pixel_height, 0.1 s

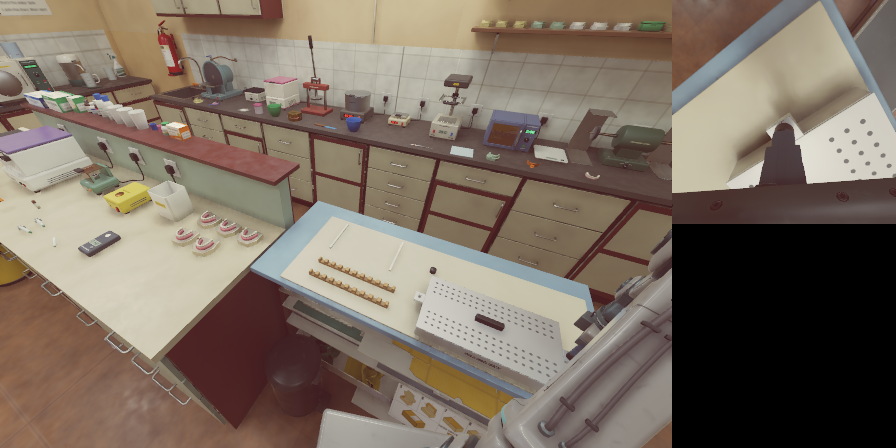R 590 645 286, 1 100 0, -85 1 -53, 0. Base. Camera 725, 0 64 77, 100 0 0

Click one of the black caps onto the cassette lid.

R573354063499500501500 B500500500
